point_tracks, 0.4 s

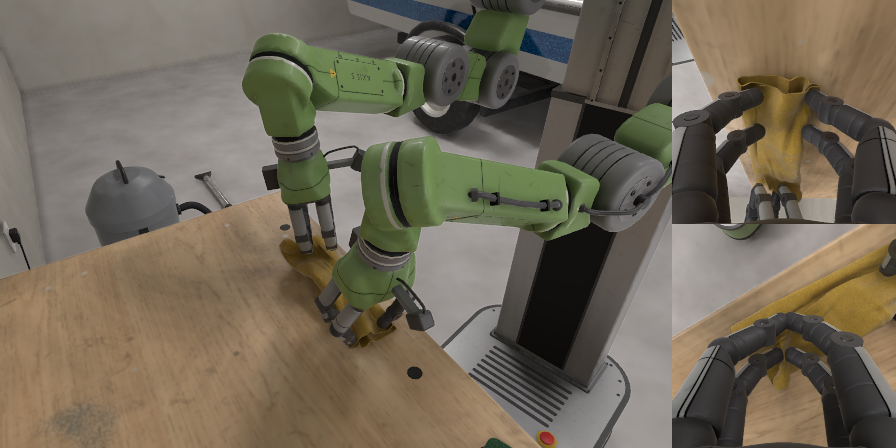R -25 25 713, 16 80 58, 6 57 -82, 0, tips 18 -2 147, 18 7 148, -18 7 148, -18 -8 148. L 31 122 627, -13 63 77, -86 32 -41, 35, tips 18 25 146, 18 -26 147, -18 -25 147, -18 25 147. Camera 1364, -3 -82 -58
0: (301.9, 170.0, 0.644)
1: (318.0, 235.6, 0.722)
2: (318.4, 243.6, 0.705)
3: (0.018, -0.002, 0.147)
4: (0.018, 0.007, 0.148)
5: (-0.018, 0.007, 0.148)
6: (-0.018, -0.008, 0.148)
10: (376.7, 264.5, 0.535)
11: (340.8, 324.4, 0.616)
12: (375.8, 307.8, 0.638)
13: (0.018, 0.025, 0.146)
14: (0.018, -0.026, 0.147)
15: (-0.018, -0.025, 0.147)
16: (-0.018, 0.025, 0.147)

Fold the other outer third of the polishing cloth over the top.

0: (286.5, 163.4, 0.629)
1: (308.9, 233.0, 0.701)
2: (305.0, 241.1, 0.686)
3: (0.018, 0.029, 0.126)
4: (0.018, -0.039, 0.112)
5: (-0.018, -0.038, 0.113)
6: (-0.018, 0.038, 0.113)
10: (376.9, 264.5, 0.535)
11: (340.8, 324.4, 0.616)
12: (375.9, 307.8, 0.639)
14: (0.018, -0.026, 0.146)
15: (-0.018, -0.026, 0.146)
